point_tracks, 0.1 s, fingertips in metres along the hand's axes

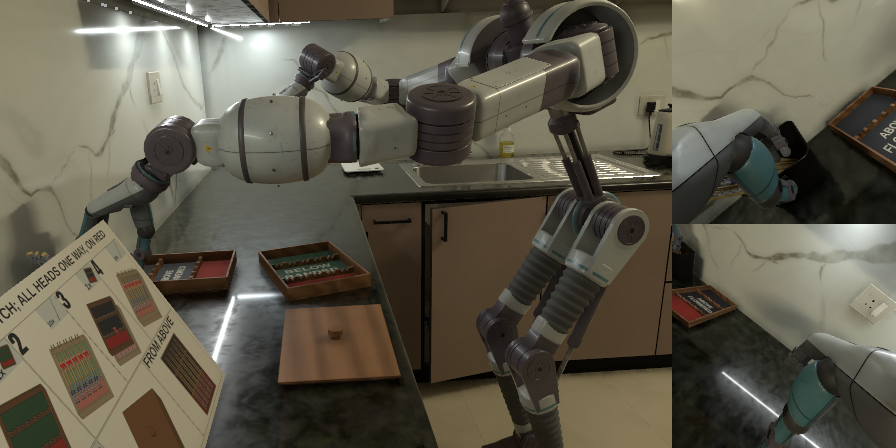R -156 -252 1686, 4 96 28, -98 9 -16, 119, tips 21 -14 152, 30 130 154, 6 130 155. L -389 65 1020, -5 96 29, 99 9 -10, 40, tips 21 -28 153, 33 -88 154, 9 -88 154. Base. Camera 1284, -4 -96 -28
0: (280.2, 97.8, 1.653)
1: (305.9, 137.3, 1.697)
2: (259.5, 140.2, 1.675)
3 thumb: (0.021, -0.014, 0.152)
4 index: (0.030, 0.130, 0.154)
5 middle: (0.006, 0.130, 0.155)
10: (116.3, 194.7, 0.986)
11: (136.0, 260.6, 1.017)
12: (104.4, 257.5, 1.023)
13 thumb: (0.021, -0.028, 0.153)
14 index: (0.033, -0.088, 0.154)
15 middle: (0.009, -0.088, 0.154)
base: (0.000, 0.000, 0.000)

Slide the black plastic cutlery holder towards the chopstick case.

0: (280.5, 97.6, 1.653)
1: (306.1, 137.2, 1.697)
2: (259.7, 140.1, 1.675)
10: (117.1, 201.1, 0.990)
11: (136.4, 266.6, 1.021)
12: (105.0, 263.5, 1.027)
14 index: (0.033, -0.087, 0.155)
